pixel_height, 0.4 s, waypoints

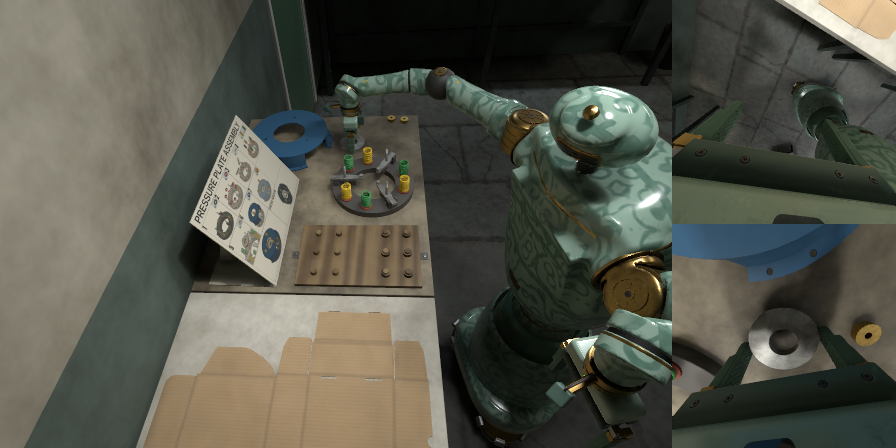R -17 922 1194, 0 100 0, 7 0 100, 94. L 323 705 211, 0 100 0, -14 0 99, 110. Base. Camera 925, -6 75 66, 100 8 0

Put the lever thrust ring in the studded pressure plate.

R351139010500500500486 B500500500
